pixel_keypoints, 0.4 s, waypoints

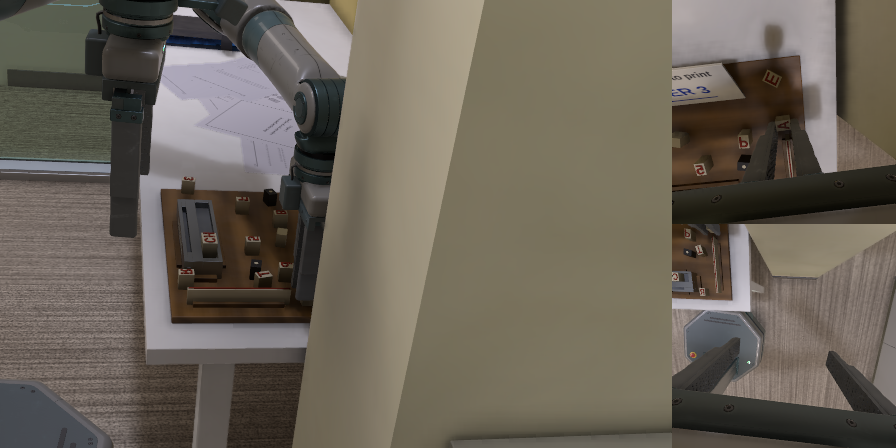R -205 -33 913, -14 88 46, 10 47 -88, 128. L -45 84 1246, -13 88 45, 24 47 -85, 20. Camera 686, 13 -88 -45

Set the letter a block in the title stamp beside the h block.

R300280500 L478394475467526478466507476
